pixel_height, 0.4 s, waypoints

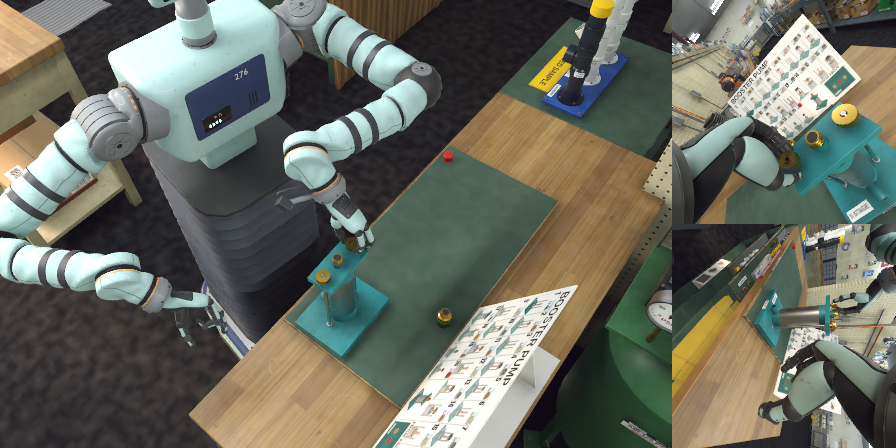R -296 980 472, 24 82 -52, 91 -1 42, 32, tips 13 8 105, 13 70 106, 5 37 62. L -21 905 619, 0 100 0, -82 -1 57, 19, tips 13 -23 104, 18 -55 105, 3 -55 105. Base. Camera 1144, -4 80 59, 100 5 0

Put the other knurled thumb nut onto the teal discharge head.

R207334164500500500499t500500500i500500500m500500500 L351242239499533500485t501487496i499508498m500504499 B500500500
